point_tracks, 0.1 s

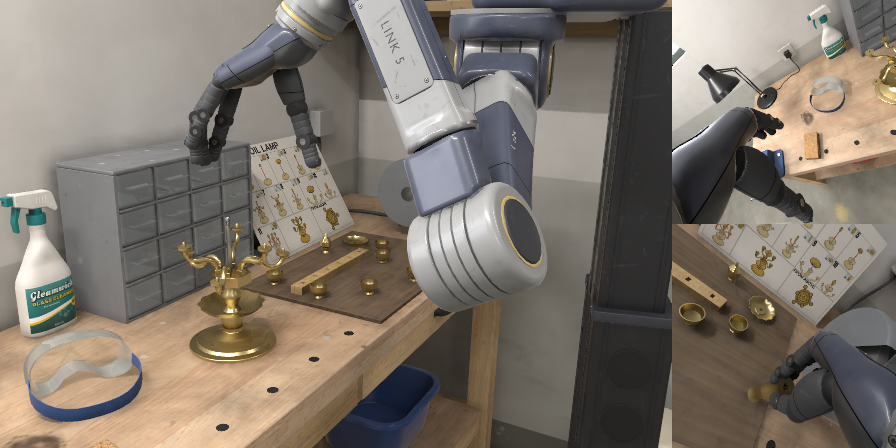R 249 -31 1664, -1 96 27, -84 -15 52, 9, tips 14 29 125, 24 51 126, 6 54 125, -9 40 60, -20 39 54. L -82 -75 703, 0 96 28, 96 8 -27, 96, tips 15 12 123, 21 -106 124, 4 -106 125, -13 -107 122, -28 -104 102. Base. Camera 536, 0 -96 -28
0: (435.3, 164.2, 1.631)
1: (438.2, 211.6, 1.656)
2: (427.9, 210.0, 1.671)
3: (0.014, 0.029, 0.125)
4: (0.024, 0.051, 0.126)
5: (0.006, 0.054, 0.125)
6: (-0.009, 0.040, 0.060)
7: (-0.020, 0.039, 0.054)
10: (255.1, 36.8, 0.669)
11: (310.2, 156.0, 0.687)
12: (209.7, 150.7, 0.718)
13: (0.015, 0.012, 0.123)
14: (0.021, -0.106, 0.124)
15: (0.004, -0.106, 0.125)
16: (-0.013, -0.107, 0.122)
17: (-0.028, -0.104, 0.102)
base: (0.000, 0.000, 0.000)

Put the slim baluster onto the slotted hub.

0: (424.2, 158.3, 1.594)
1: (426.0, 206.6, 1.623)
2: (418.5, 205.6, 1.632)
3: (0.017, 0.047, 0.120)
4: (0.022, 0.042, 0.123)
5: (0.005, 0.048, 0.122)
6: (-0.010, 0.040, 0.058)
7: (-0.020, 0.039, 0.053)
10: (254.8, 37.2, 0.669)
11: (309.9, 156.5, 0.686)
12: (209.4, 151.0, 0.718)
